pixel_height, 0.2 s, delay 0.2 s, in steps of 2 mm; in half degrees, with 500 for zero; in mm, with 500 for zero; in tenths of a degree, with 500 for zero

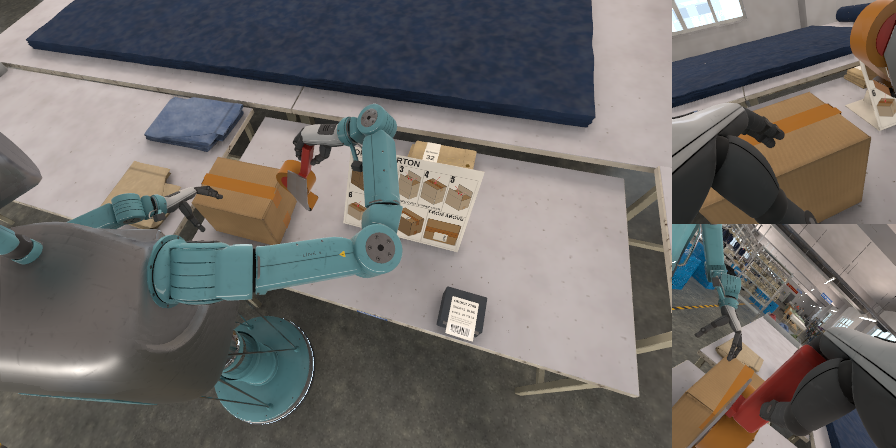R -144 651 571, -43 90 10, -86 -44 27, 16, tips 17 30 124, 20 62 125, 4 60 125. L -484 833 540, 49 86 -10, -30 7 -95, 96, tips 15 12 123, 22 -105 124, 4 -107 125. Base. Camera 1850, -9 87 49, 99 11 0

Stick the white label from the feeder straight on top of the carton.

R306157600500500501485t500534485i500481493m501488494 L209211509t499500500i500500500m500500500 B500500500
